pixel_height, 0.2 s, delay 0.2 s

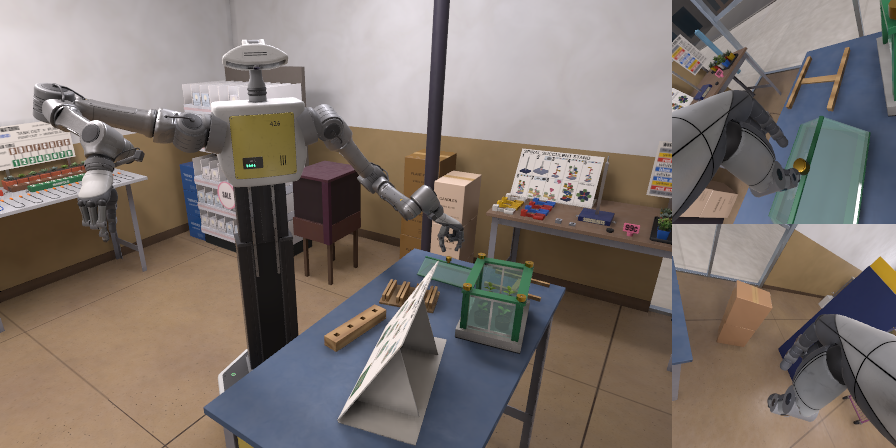R -560 411 1010, 0 100 0, 10 0 -100, 21, tips 14 24 134, 17 77 136, 7 47 80, -11 43 71. L 421 731 1563, 0 100 0, -99 0 -14, 19, tips 15 -26 134, 17 -75 135, 7 -47 81, -11 -44 71. Base. Camera 851, -1 37 93, 100 2 0

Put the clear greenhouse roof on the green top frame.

R108231440500500500499t500500500i500500500m500500500r500500500 L448255085500500500501t500500500i500500500m500500500r501500500 B500500500
